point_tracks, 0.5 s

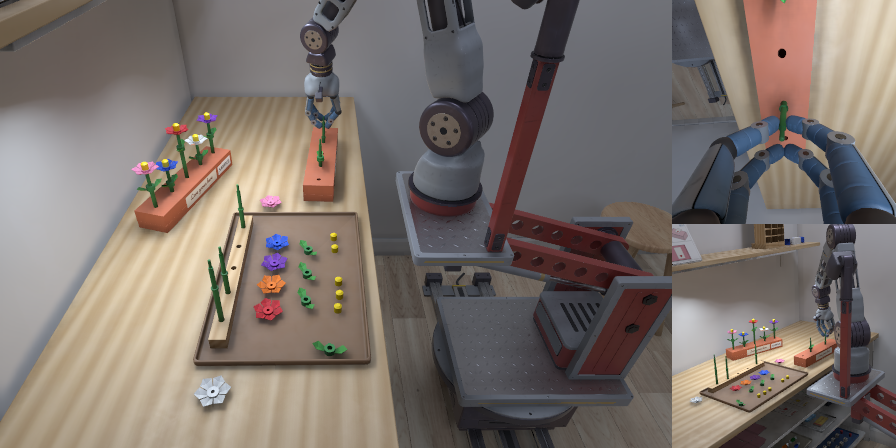R -35 -296 1293, 2 67 74, -100 -2 4, 5, tips 18 -11 147, 18 9 146, -18 6 146, -18 -7 146. Base. Camera 658, 1 -80 -60
0: (320.9, 80.8, 1.205)
1: (327.0, 119.0, 1.293)
2: (318.3, 118.9, 1.294)
3: (0.018, -0.011, 0.147)
4: (0.018, 0.009, 0.146)
5: (-0.018, 0.006, 0.146)
6: (-0.018, -0.007, 0.146)
base: (0.000, 0.000, 0.000)

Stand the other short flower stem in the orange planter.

0: (320.8, 74.8, 1.195)
1: (327.8, 113.7, 1.283)
2: (317.4, 113.6, 1.284)
3: (0.018, -0.014, 0.147)
4: (0.018, 0.013, 0.147)
5: (-0.018, 0.009, 0.147)
6: (-0.018, -0.011, 0.147)
